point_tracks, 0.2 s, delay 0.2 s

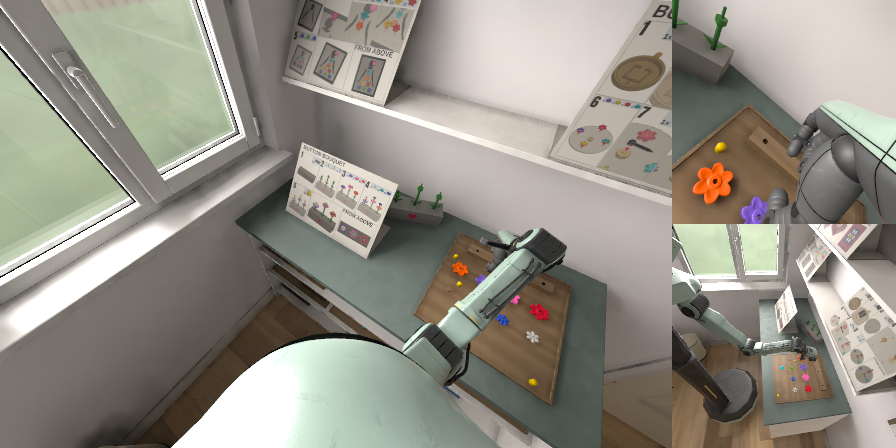R 507 117 806, -1 66 76, 52 -64 56, 28, tips 22 24 129, 22 90 130, 8 53 90, -13 48 80. Base. Camera 1618, 0 -64 -77
0: (510.0, 236.1, 0.715)
1: (488.9, 264.1, 0.792)
2: (491.3, 253.4, 0.819)
3: (0.022, 0.024, 0.129)
4: (0.022, 0.090, 0.130)
5: (0.008, 0.053, 0.090)
6: (-0.013, 0.048, 0.080)
base: (0.000, 0.000, 0.000)

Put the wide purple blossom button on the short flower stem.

0: (514.6, 258.2, 0.727)
1: (493.5, 285.0, 0.799)
2: (494.7, 273.6, 0.829)
3: (0.022, 0.023, 0.129)
